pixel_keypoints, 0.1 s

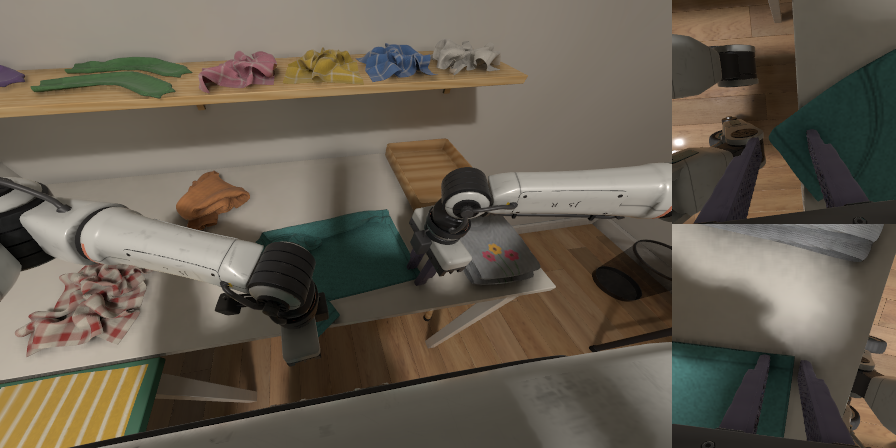R 194 117 538, 0 63 78, 23 76 -61, 32. L -57 226 448, 1 65 76, -23 -74 63, 51. Base. Head -9 51. Camera 1285, 0 -63 -77

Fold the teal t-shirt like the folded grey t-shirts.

R595529510574558503583582512 L462629518467633518473692510 B500500500
